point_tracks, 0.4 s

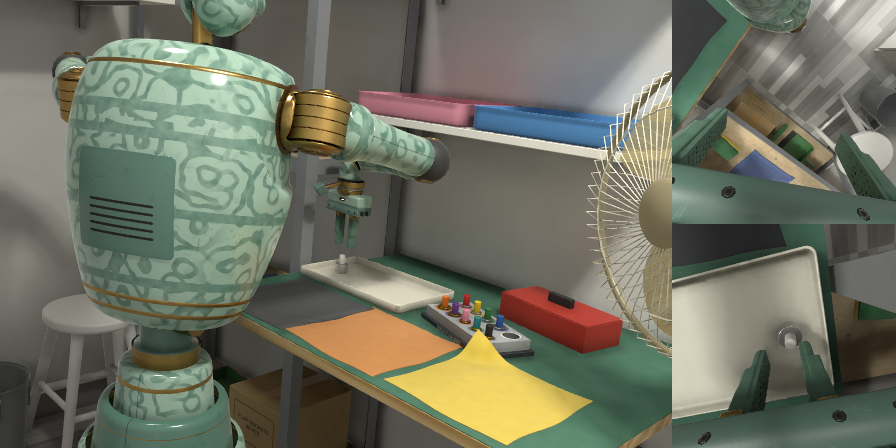R 22 42 1759, -10 97 22, -68 -23 70, 31. L -346 -113 1649, -8 97 22, -94 -15 30, 110. Base. Camera 519, 8 -97 -22
0: (348.9, 192.2, 1.733)
1: (351.1, 242.5, 1.742)
2: (337.0, 237.5, 1.777)
10: (187.2, 122.1, 1.622)
11: (160.8, 170.6, 1.668)
12: (210.3, 177.9, 1.629)
base: (0.000, 0.000, 0.000)

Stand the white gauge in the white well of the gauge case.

0: (345.5, 206.9, 1.748)
1: (347.7, 256.7, 1.757)
2: (333.6, 251.3, 1.792)
10: (187.2, 122.1, 1.622)
11: (160.9, 170.7, 1.668)
12: (210.4, 177.9, 1.629)
